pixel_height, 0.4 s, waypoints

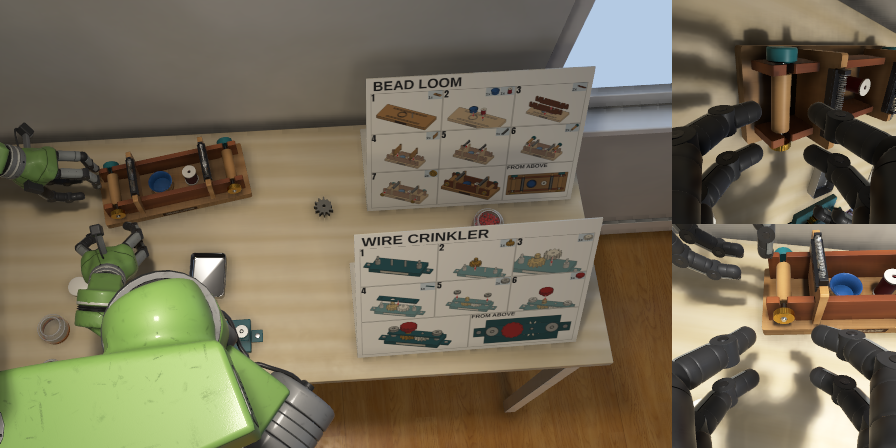R -415 1354 511, -18 67 72, 97 0 24, 40, tips 19 -28 146, 18 28 147, -18 28 147, -18 -28 146. L -487 1362 633, 56 82 14, 79 -58 19, 33, tips 18 25 147, 18 -25 147, -18 -24 146, -18 24 146. Base. Camera 1469, 0 93 37, 100 0 0

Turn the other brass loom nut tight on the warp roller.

R113238115500500500501t500500500i500500500m500500500r500500500 L061171166500501501506t500503500i500497500m500496501r500504501 B500500500
